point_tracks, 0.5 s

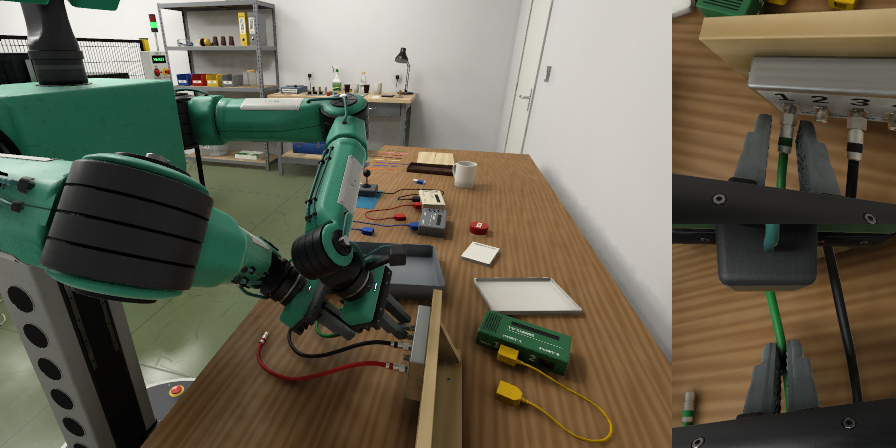R 23 192 687, 78 60 14, -26 53 -81, 6. L 113 175 653, 64 64 42, -27 70 -66, 21. Base. Camera 511, 0 -91 -41
0: (294.8, 290.7, 0.670)
1: (349.2, 323.5, 0.698)
2: (345.9, 334.3, 0.676)
10: (357.3, 284.4, 0.603)
11: (398.5, 334.7, 0.639)
12: (402.1, 314.1, 0.666)
base: (0.000, 0.000, 0.000)

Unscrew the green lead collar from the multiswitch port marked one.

0: (294.7, 290.7, 0.670)
1: (348.9, 324.1, 0.696)
2: (346.0, 333.8, 0.677)
10: (354.4, 302.9, 0.582)
11: (400.3, 333.5, 0.643)
12: (402.7, 317.1, 0.655)
